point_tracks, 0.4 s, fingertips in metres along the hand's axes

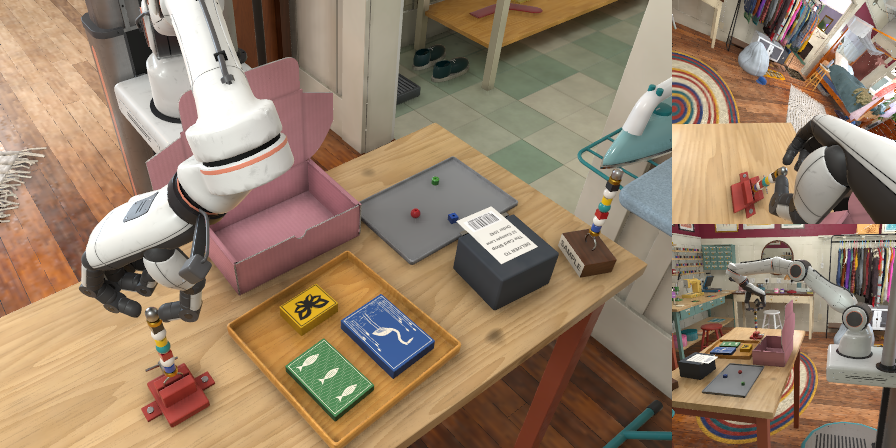R -225 112 761, 0 73 69, -99 -12 12, 9, tips 24 45 154, 25 89 157, 9 62 106, -14 57 94, -30 55 85. Base. Camera 782, 0 -73 -68
0: (130.2, 245.8, 0.679)
1: (163.5, 315.8, 0.759)
2: (141.2, 312.6, 0.763)
3 thumb: (0.024, 0.045, 0.154)
4 index: (0.025, 0.089, 0.157)
5 middle: (0.009, 0.062, 0.106)
6 ring: (-0.014, 0.057, 0.094)
7 little: (-0.030, 0.055, 0.085)
base: (0.000, 0.000, 0.000)

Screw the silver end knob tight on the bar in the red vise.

0: (128.1, 246.7, 0.678)
1: (163.0, 312.1, 0.764)
2: (138.6, 318.7, 0.756)
3 thumb: (0.025, 0.044, 0.154)
5 middle: (0.008, 0.062, 0.106)
